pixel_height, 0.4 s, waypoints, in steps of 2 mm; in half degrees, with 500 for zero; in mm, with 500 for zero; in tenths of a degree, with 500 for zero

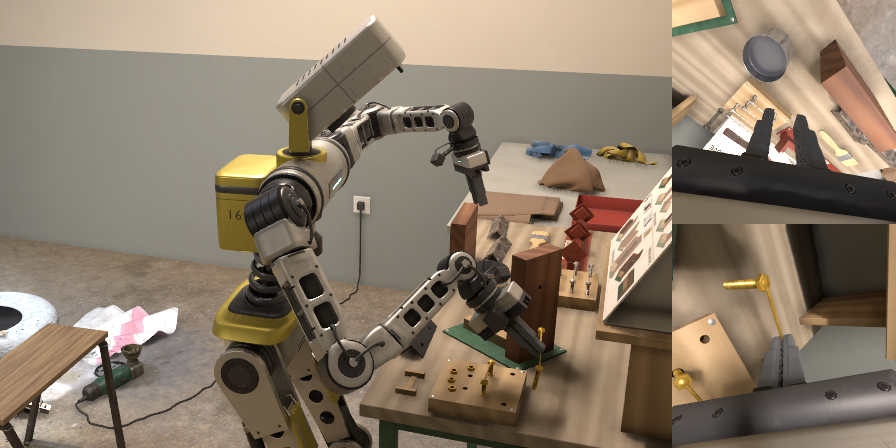R 371 737 1386, 71 66 -26, 59 -75 -30, 2. L 346 616 1917, 29 95 -7, -22 14 97, 24. Base. Camera 1667, 0 33 94, 100 0 0

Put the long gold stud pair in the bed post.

R563343461571465499498 L479198526 B500500500
